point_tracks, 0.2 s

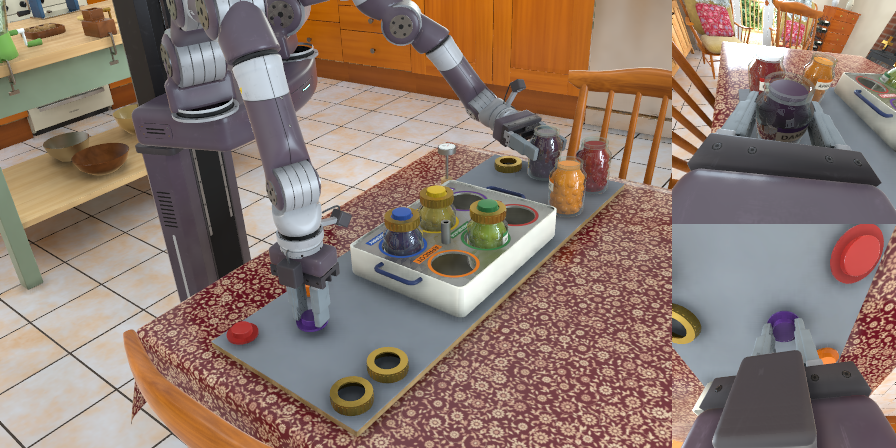R -40 140 1037, 9 87 49, -84 -19 51, 31. L 451 -163 1407, 47 54 -70, -88 30 -36, 68. Base. Camera 660, -10 -87 -48
0: (301.0, 247.1, 0.978)
1: (323.2, 316.1, 1.024)
2: (296.8, 307.6, 1.049)
10: (508.9, 122.5, 1.491)
11: (529.6, 152.1, 1.391)
12: (561.2, 141.5, 1.423)
base: (0.000, 0.000, 0.000)

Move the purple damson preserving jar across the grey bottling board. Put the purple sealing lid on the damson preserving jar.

0: (306.9, 221.8, 0.987)
1: (326.8, 289.2, 1.038)
2: (303.9, 285.5, 1.053)
10: (500.1, 108.6, 1.493)
11: (521.2, 136.3, 1.394)
12: (549.7, 127.2, 1.421)
